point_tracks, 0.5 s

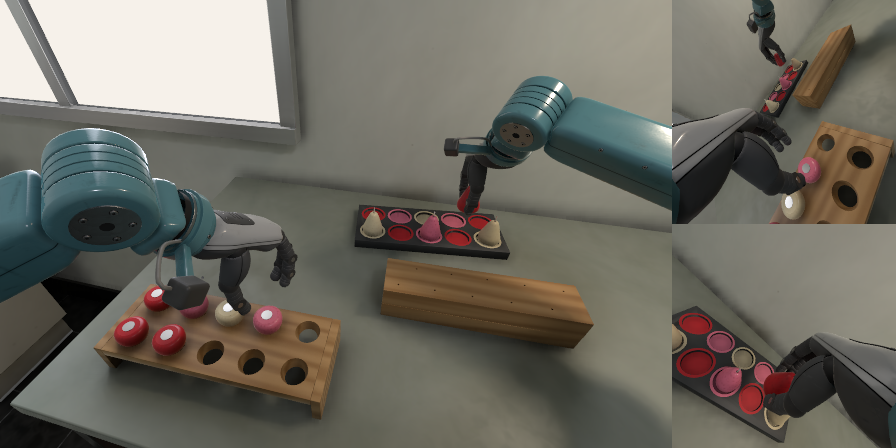R 248 -46 597, 0 79 61, 21 -60 77, 33, tips 16 20 124, 21 68 126, 4 68 126. L -95 84 410, 0 79 62, -61 49 -62, 46, tips 16 -16 124, 24 -77 125, 6 -77 126. Base. Head -16 38. Camera 441, 0 -79 -61
0: (486.0, 137.5, 0.523)
1: (468.7, 206.3, 0.577)
2: (465.6, 191.1, 0.618)
3: (0.016, 0.020, 0.124)
4: (0.021, 0.068, 0.126)
5: (0.004, 0.068, 0.126)
10: (245.5, 213.2, 0.336)
11: (241.4, 304.7, 0.389)
12: (279.9, 273.3, 0.430)
13: (0.016, -0.016, 0.124)
14: (0.024, -0.077, 0.125)
15: (0.006, -0.077, 0.126)
base: (0.000, 0.000, 0.000)
head: (-0.281, 0.662)

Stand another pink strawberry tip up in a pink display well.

0: (482.7, 148.2, 0.535)
1: (465.7, 212.3, 0.594)
2: (463.6, 201.2, 0.624)
3: (0.017, 0.033, 0.122)
4: (0.021, 0.061, 0.124)
5: (0.005, 0.062, 0.124)
10: (248.6, 227.7, 0.348)
11: (244.3, 314.4, 0.402)
12: (281.5, 283.0, 0.443)
14: (0.024, -0.076, 0.125)
head: (-0.283, 0.660)
